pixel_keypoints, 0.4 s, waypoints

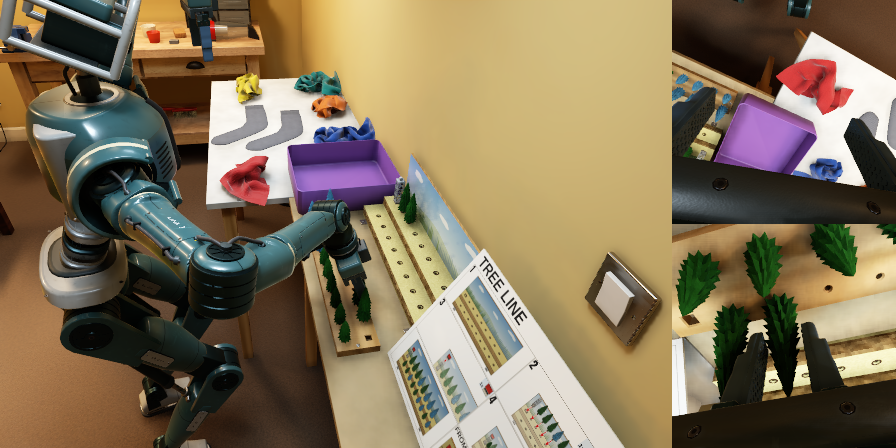R 52 135 985, 31 72 63, -19 -60 78, 30. L -301 -396 1022, -3 80 60, -43 -56 71, 110. Base. Camera 758, 3 -80 -61

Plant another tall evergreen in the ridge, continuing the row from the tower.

R507538503526604505520583500 L358150500 B500500500
